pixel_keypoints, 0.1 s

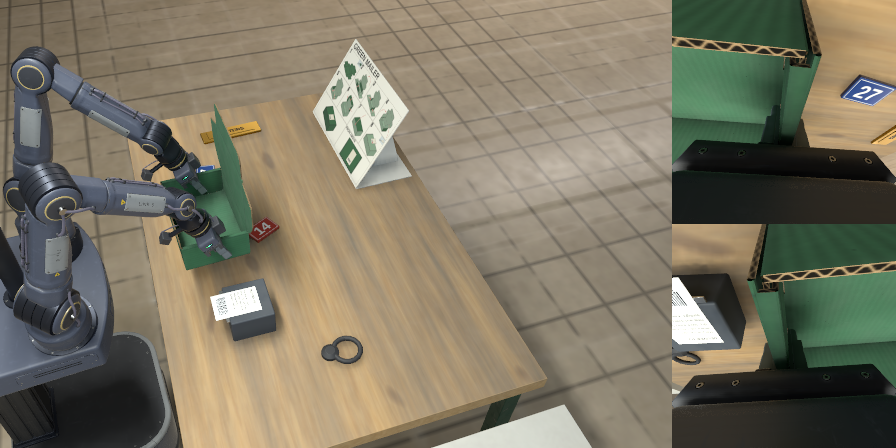R -285 71 1646, 37 52 77, -37 -67 64, 9. L -382 -104 1813, 37 53 77, -37 -67 64, 9. Base. Camera 1350, 3 -70 -72

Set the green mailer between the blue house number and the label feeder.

R364513512390552513388544509 L342415511364449509367456512 B500500500
